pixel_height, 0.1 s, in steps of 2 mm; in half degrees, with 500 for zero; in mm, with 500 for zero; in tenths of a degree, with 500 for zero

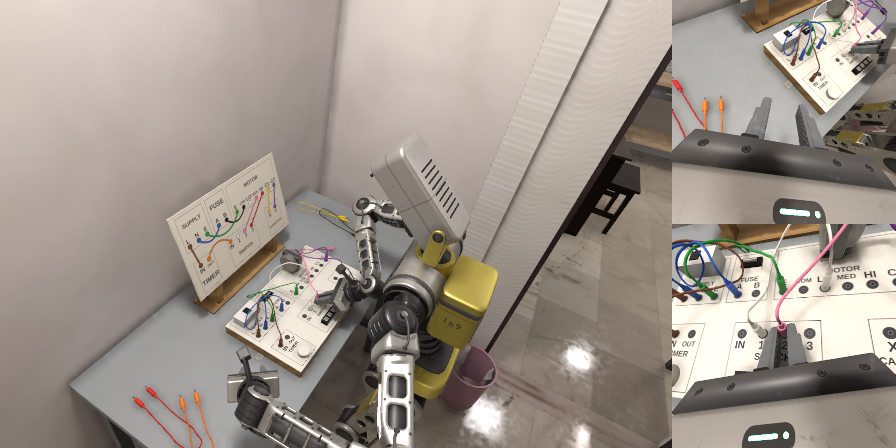R 73 1066 895, -73 64 23, 31 1 95, 11. L -92 943 547, -13 66 74, 98 0 18, 36. Base. Camera 1960, 8 63 77, 99 -12 0

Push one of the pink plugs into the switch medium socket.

R318300443500500497489 L251371509500500500500
